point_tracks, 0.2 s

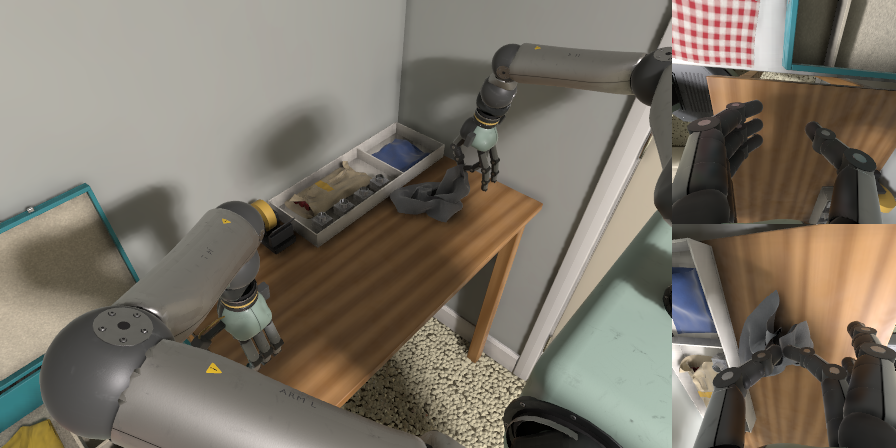R 334 -152 1258, -11 62 78, 72 59 -36, 0, tips 0 -11 144, 23 78 145, 0 6 144, -23 78 145. L -156 215 868, -3 69 73, -72 -52 46, 49, tips 0 34 145, 23 -33 147, 0 -32 147, -23 -33 147. Base. Camera 886, -3 -72 -69
0: (479.9, 128.7, 1.164)
1: (460.7, 162.2, 1.261)
2: (467.0, 166.4, 1.254)
3: (0.000, -0.011, 0.144)
4: (0.023, 0.078, 0.145)
5: (0.000, 0.006, 0.144)
6: (-0.023, 0.078, 0.145)
10: (240.4, 305.5, 0.781)
11: (235.7, 331.1, 0.884)
12: (260.1, 355.7, 0.852)
13: (0.000, 0.034, 0.145)
14: (0.023, -0.033, 0.147)
15: (0.000, -0.032, 0.147)
16: (-0.023, -0.033, 0.147)
base: (0.000, 0.000, 0.000)

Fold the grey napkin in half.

0: (479.3, 123.9, 1.151)
1: (460.0, 158.2, 1.248)
2: (466.4, 162.4, 1.241)
3: (0.000, -0.003, 0.140)
4: (0.023, 0.077, 0.145)
5: (0.000, -0.003, 0.140)
10: (240.2, 305.5, 0.781)
11: (235.6, 331.0, 0.884)
12: (260.1, 355.7, 0.852)
13: (0.000, 0.035, 0.145)
15: (0.000, -0.033, 0.147)
